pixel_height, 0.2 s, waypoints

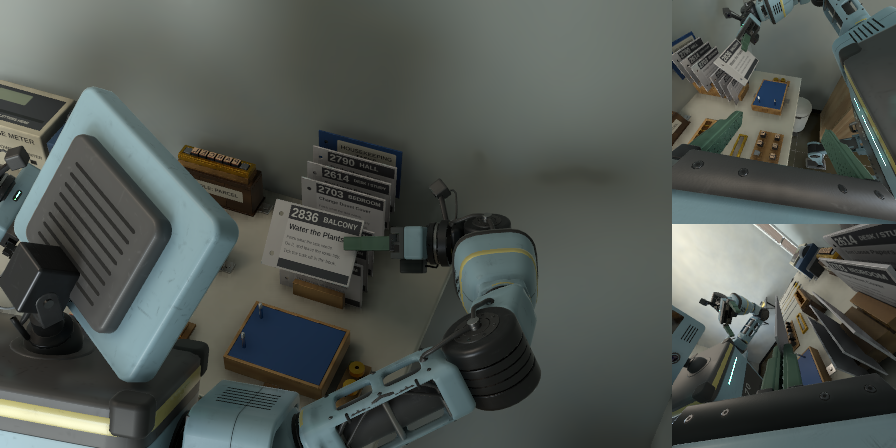R 28 1120 1061, -96 22 20, 29 71 64, 2. L -361 1040 988, 82 54 -18, -31 14 -94, 110. Base. Camera 1295, 0 71 70, 100 0 0

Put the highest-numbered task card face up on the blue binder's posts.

R344268151472501510499 L080240255
